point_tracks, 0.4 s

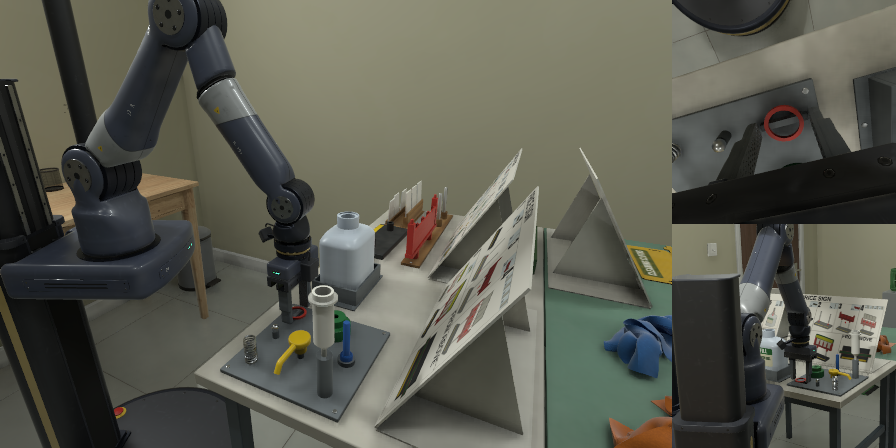R -79 168 745, 0 93 36, 45 -32 83, 53. Camera 450, 0 -93 -35
0: (292.5, 252.8, 0.702)
1: (284.8, 317.1, 0.715)
2: (304.8, 298.4, 0.776)

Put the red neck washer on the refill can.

0: (292.1, 252.7, 0.702)
1: (287.8, 313.8, 0.724)
2: (301.5, 301.0, 0.766)
